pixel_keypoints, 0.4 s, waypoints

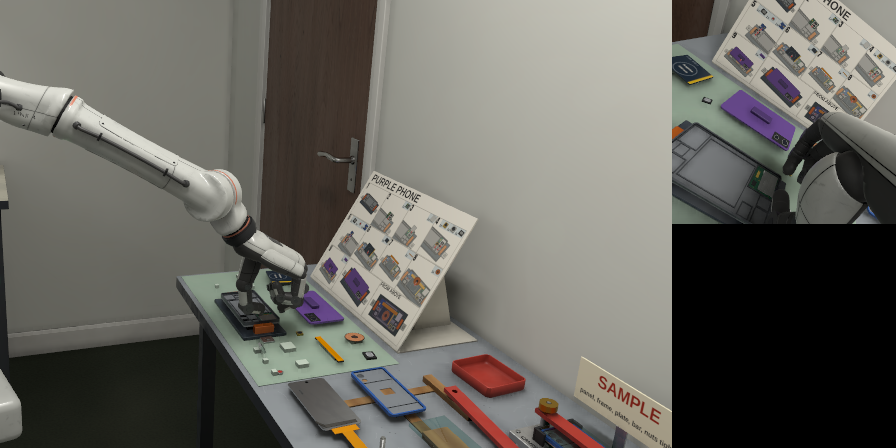R -128 178 1408, -9 95 31, 90 -5 42, 11, tips 24 44 155, 24 91 157, 9 62 105, -14 57 94, -30 55 85. Base. Camera 1395, 8 -96 -28

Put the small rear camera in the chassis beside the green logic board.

R440551494430636495442634493t501502500i500496499m500500500r500500500l500500500 B500500500
